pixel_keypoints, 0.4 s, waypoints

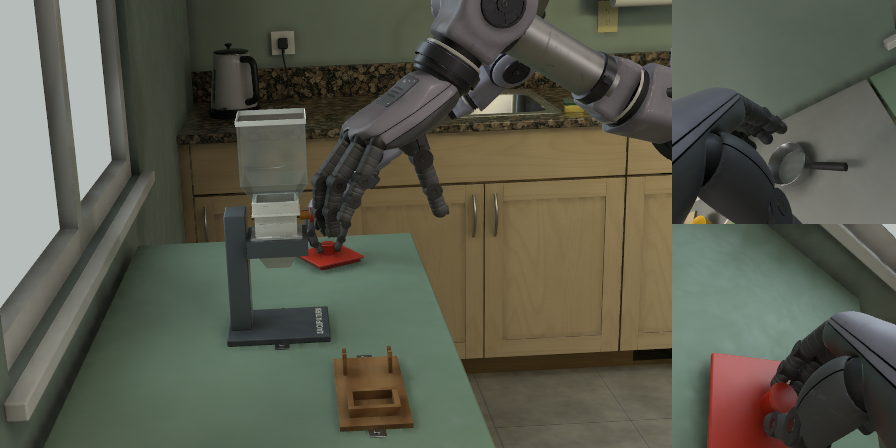R -15 44 2116, 4 96 28, -100 2 5, 19, tips 14 30 124, 22 65 126, 5 64 125, -11 40 59, -27 37 54. L 45 -12 1011, 4 96 28, 96 -11 26, 96, tips 15 12 123, 26 -105 124, 5 -106 125, -16 -106 122, -40 -102 103. Base. Camera 660, -4 -96 -28

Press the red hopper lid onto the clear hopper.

R485399485493486485481487485t506539481i498478491m500482491r500502497l500502497 L542297500 B500500500
